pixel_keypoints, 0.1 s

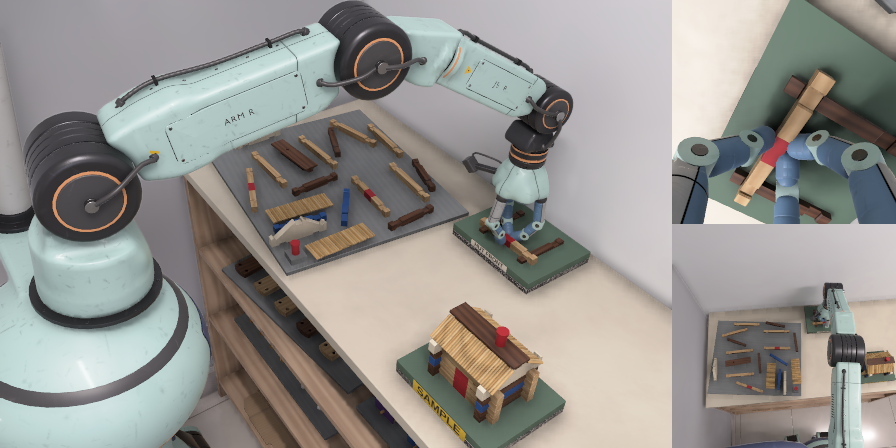R 303 18 1238, -6 82 58, 84 -27 47, 8, tips 0 -16 147, 7 7 144, -7 7 144. Base. Camera 828, 0 -78 -63

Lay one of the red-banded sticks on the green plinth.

R685422497662514495679505499t500497500i510502503m490503503
